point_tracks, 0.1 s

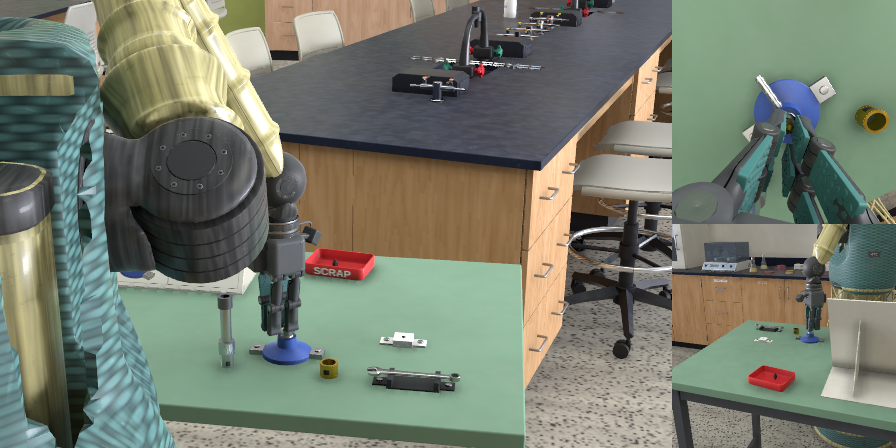R -89 152 1580, 0 95 32, 49 28 -83, 9. Camera 1575, 0 -95 -32
0: (277.8, 247.9, 1.541)
1: (274.8, 315.8, 1.592)
2: (282.9, 322.5, 1.568)

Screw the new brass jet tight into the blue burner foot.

0: (277.4, 247.4, 1.544)
1: (276.8, 315.2, 1.595)
2: (280.3, 321.8, 1.571)
